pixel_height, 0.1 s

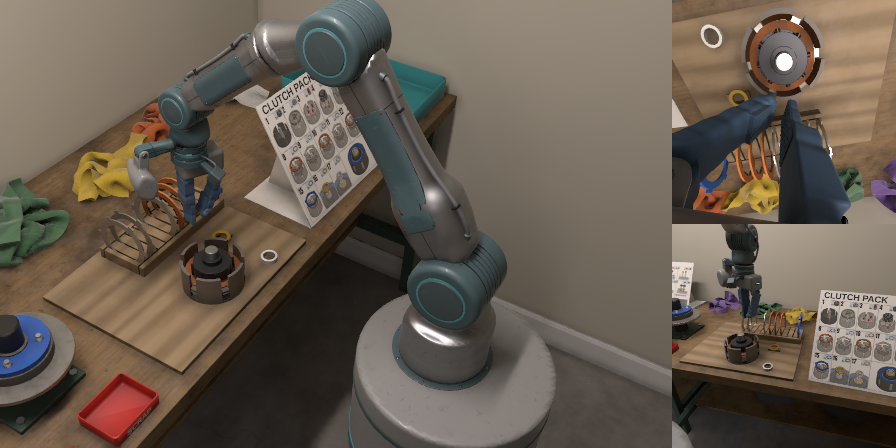R -234 945 1116, -3 100 -2, -83 -4 -55, 11. Base. Camera 1108, 3 65 76, 100 -5 0

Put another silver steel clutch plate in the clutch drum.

R161208162502477499500
